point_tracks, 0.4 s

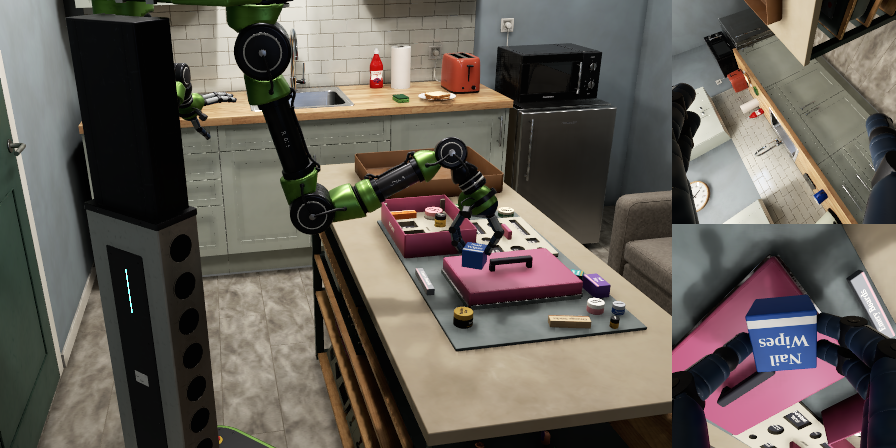R 330 54 1652, 2 93 37, -91 -14 39, 45, tips 0 -31 145, 12 31 147, -12 31 147. L -374 -341 2212, 60 15 78, -56 78 28, 126, tips 0 75 145, 12 -74 147, -12 -74 147. Base. Camera 827, -2 -93 -38
0: (477.0, 198.3, 1.607)
1: (487.7, 247.9, 1.639)
2: (460.7, 243.7, 1.664)
3: (0.000, -0.031, 0.145)
4: (0.012, 0.031, 0.147)
5: (-0.012, 0.031, 0.147)
10: (188.6, 105.1, 2.118)
11: (205.8, 134.6, 2.232)
12: (229.5, 96.9, 2.192)
13: (0.000, 0.075, 0.145)
14: (0.012, -0.074, 0.147)
15: (-0.012, -0.074, 0.147)
base: (0.000, 0.000, 0.000)

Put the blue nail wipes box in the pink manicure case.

0: (454.3, 180.8, 1.722)
1: (461.4, 226.3, 1.762)
2: (441.5, 224.5, 1.774)
3: (0.000, -0.022, 0.144)
4: (0.012, 0.023, 0.146)
5: (-0.012, 0.023, 0.145)
10: (188.5, 105.1, 2.118)
11: (205.7, 134.6, 2.232)
12: (229.4, 96.9, 2.192)
